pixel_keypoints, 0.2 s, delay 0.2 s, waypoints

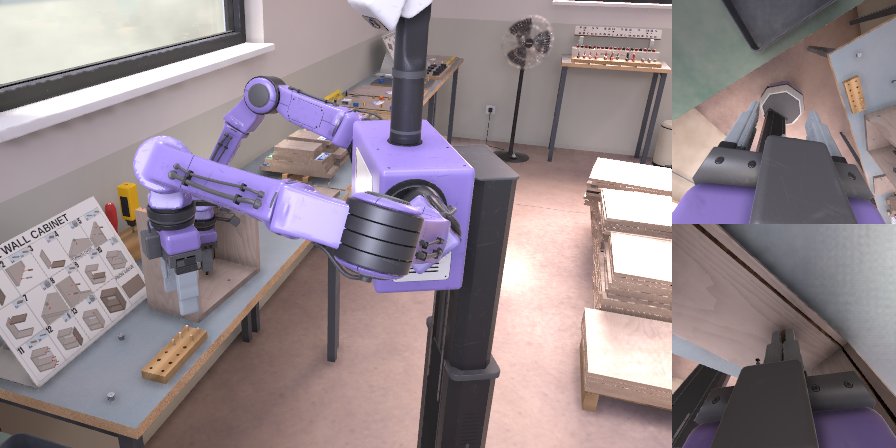R -365 118 1681, -2 91 42, -43 -39 81, 6. L -242 109 927, -1 91 42, -52 -36 77, 67. Base. Camera 1663, 1 -91 -42

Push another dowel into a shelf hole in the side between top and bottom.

R368508502373569499369560505 L338499500337586498353621502 B500500500
